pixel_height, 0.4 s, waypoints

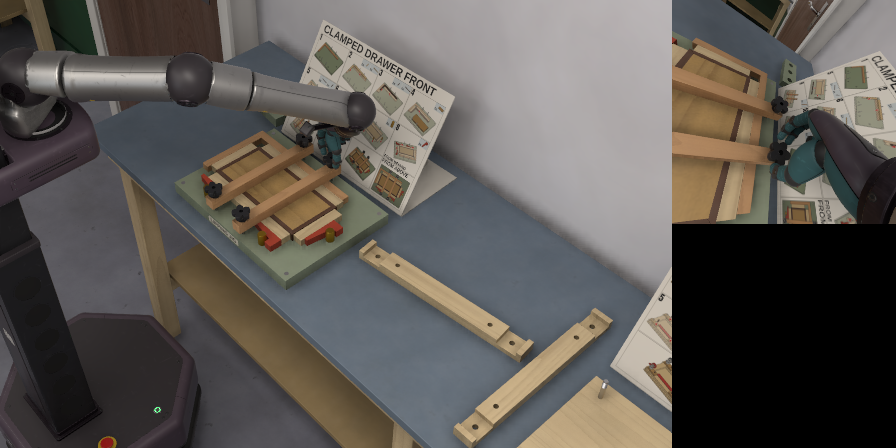R -16 1337 1546, 0 100 0, -36 0 93, 38, tips 15 20 125, 24 73 125, 6 73 125, -10 40 66, -21 39 60. Base. Camera 1440, 0 71 70, 100 0 0

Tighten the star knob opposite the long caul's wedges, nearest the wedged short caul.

R330157099500500500494t500500499i500492500m501496500r500500499l500500500 B500500500
